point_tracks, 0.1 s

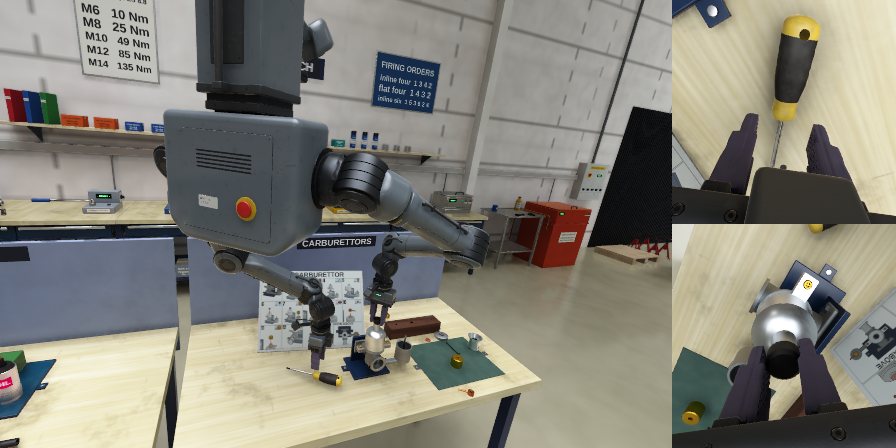R 149 339 1099, -8 96 27, -87 -20 44, 28. L -64 484 1093, -8 96 28, -29 24 -92, 46. Base. Camera 841, 9 -96 -27
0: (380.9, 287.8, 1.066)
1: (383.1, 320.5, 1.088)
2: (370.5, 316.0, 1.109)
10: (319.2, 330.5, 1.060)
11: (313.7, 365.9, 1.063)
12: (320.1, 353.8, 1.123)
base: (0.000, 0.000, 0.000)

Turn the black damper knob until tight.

0: (380.9, 287.5, 1.066)
1: (385.1, 321.0, 1.085)
2: (368.6, 315.0, 1.112)
10: (319.2, 330.5, 1.060)
11: (313.8, 365.9, 1.063)
12: (320.2, 353.8, 1.123)
